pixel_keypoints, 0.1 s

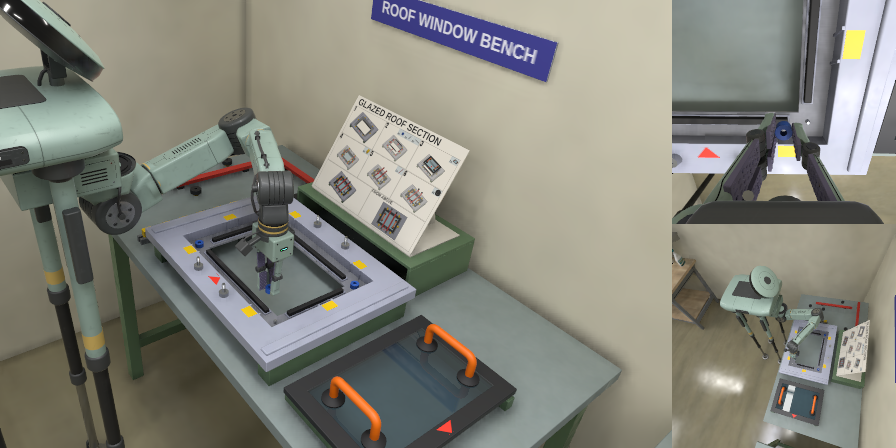R -145 133 1299, -9 84 54, 62 47 -63, 20. Base. Camera 953, 8 -84 -53

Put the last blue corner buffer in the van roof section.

R440541481435602480442613484
